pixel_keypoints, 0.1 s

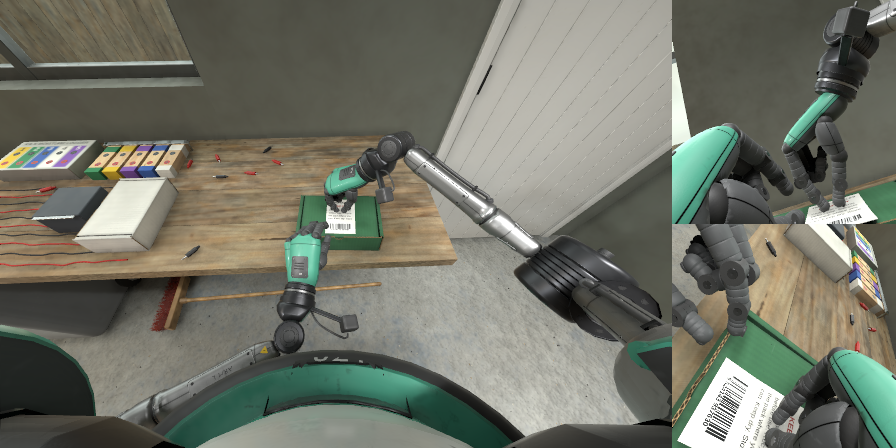R 11 -40 588, 1 53 85, -99 -9 6, 0, tips 15 37 124, 16 57 126, 6 43 74, -10 40 66, -21 39 60. L -23 20 511, 29 -39 87, 15 92 37, 5, tips 15 -32 124, 16 -62 125, 6 -43 74, -10 -40 66, -21 -39 59. Base. Head 1 51. Camera 531, 0 -59 -80

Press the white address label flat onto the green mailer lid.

R504432516508480512500479512t499500500i500499500m500500500l500500500 L438541480472516482471496479t501500500i500499500m500500500r500500500l500500500 B500500500
